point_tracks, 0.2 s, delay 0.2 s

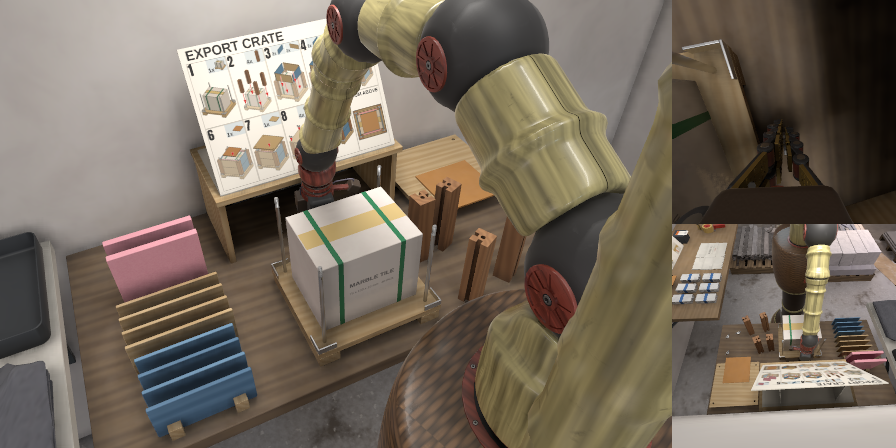R -41 39 1278, -1 66 75, -26 -73 63, 3. Base. Camera 917, -3 -74 -67
0: (316.7, 204.8, 1.188)
1: (318.6, 243.4, 1.270)
2: (316.2, 236.1, 1.285)
base: (0.000, 0.000, 0.000)

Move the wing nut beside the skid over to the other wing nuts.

0: (316.8, 203.2, 1.184)
1: (318.6, 241.6, 1.268)
2: (316.5, 235.3, 1.281)
